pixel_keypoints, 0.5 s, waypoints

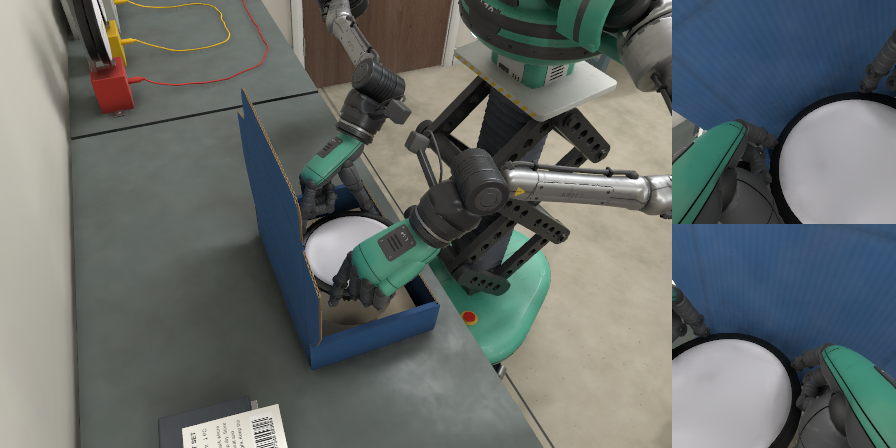R 0 3 811, 15 91 37, -93 26 -25, 76, tips 12 -16 120, 15 105 123, 7 43 75, -10 40 66, -22 39 59. L 47 87 728, -6 60 80, 91 -29 29, 70, tips 13 13 122, 16 -102 125, 6 -44 74, -10 -40 66, -21 -39 60. Base. Camera 687, 1 -70 -72

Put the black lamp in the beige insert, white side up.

R489398503526498502478520504t507509504i507485504m500500500r500500499l500500500 L541519517554580511505605519t506496501i506511503m500500500r500500500l501500501 B500500500
